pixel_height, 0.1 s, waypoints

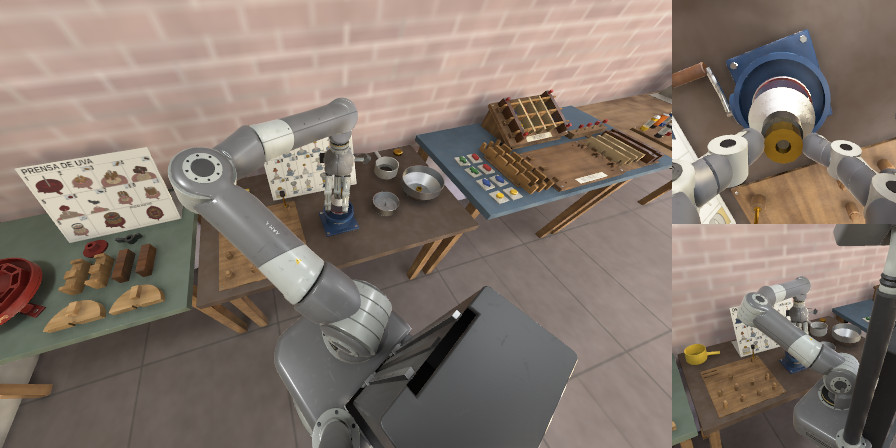R 11 603 609, 0 100 -2, -10 -2 -100, 29, tips 0 -28 176, 30 95 177, 0 24 178, -30 94 176. Base. Camera 792, 0 80 59, 100 0 0

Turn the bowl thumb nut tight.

R338188190500499500507t500497500i500517491m500505500r500517491 B499500500
